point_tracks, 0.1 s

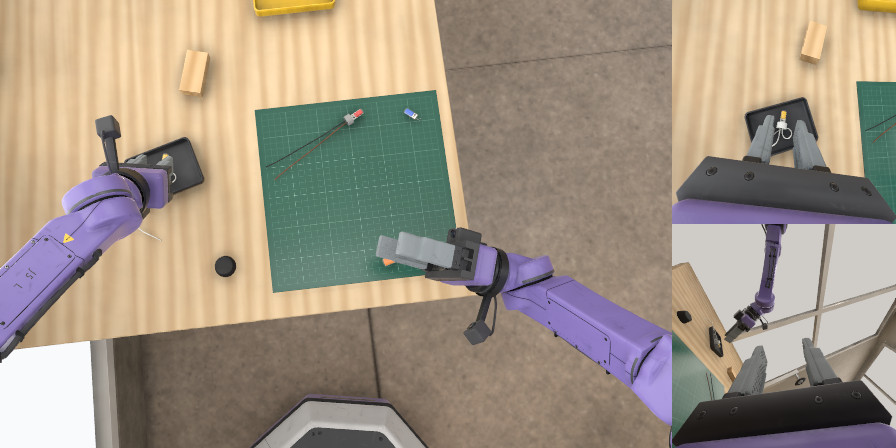R 79 29 824, -91 -26 -32, 35 -9 -93, 51. L -275 -87 963, 3 -35 94, 100 6 -1, 29. Camera 997, 0 -16 -99
0: (473.4, 267.0, 0.863)
1: (384.0, 247.0, 0.857)
2: (408.1, 243.7, 0.792)
10: (126.6, 189.0, 0.851)
11: (169.7, 166.4, 0.963)
12: (137.4, 164.4, 0.964)

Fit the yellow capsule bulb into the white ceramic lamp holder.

0: (473.7, 267.3, 0.862)
1: (384.2, 247.2, 0.857)
2: (408.4, 243.9, 0.791)
10: (117.0, 198.9, 0.807)
11: (163.3, 174.2, 0.919)
12: (129.5, 172.2, 0.920)
